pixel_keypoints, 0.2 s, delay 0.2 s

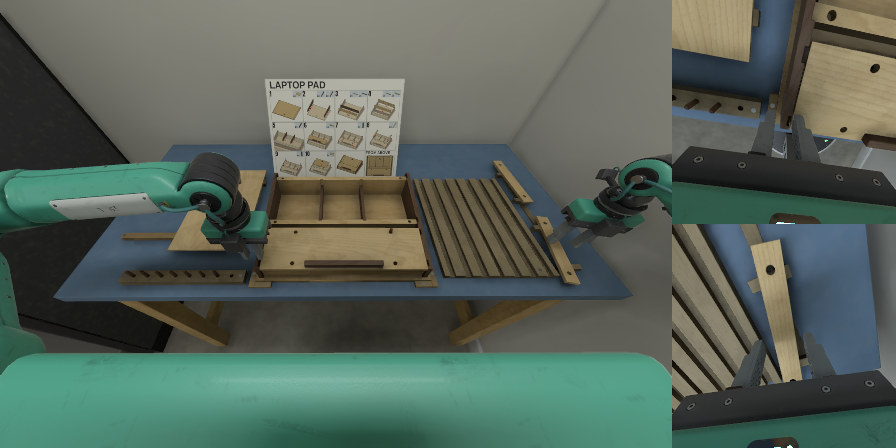R 582 41 569, 0 62 78, 98 16 -12, 46. L -187 66 505, 0 61 79, 100 0 0, 21. Base. Head 0 52. Camera 509, 0 -62 -79

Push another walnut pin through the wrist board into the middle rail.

R772475500 L345509485384557487366557487 B500500500
